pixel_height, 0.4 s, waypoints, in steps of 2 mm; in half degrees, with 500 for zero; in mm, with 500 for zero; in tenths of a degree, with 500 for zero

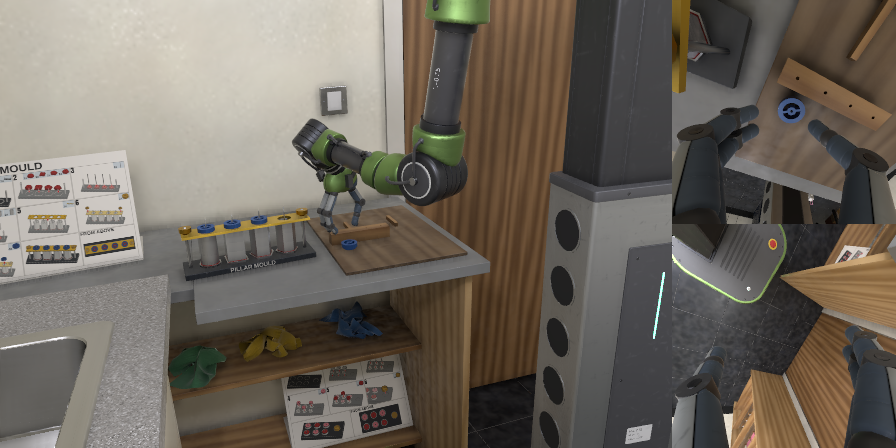R 559 480 1107, -20 95 23, -74 -30 60, 126, tips 0 -75 146, 12 74 147, -12 74 147. L -7 448 1276, 1 100 0, 80 -1 60, 54, tips 0 36 145, 12 -36 146, -12 -35 147. Base. Camera 1384, -2 33 94, 100 6 0

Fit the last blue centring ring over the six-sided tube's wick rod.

R600248452t500500500i500500500m500500500 L348229459501509502501t500500500i500500500m500500500 B500500500
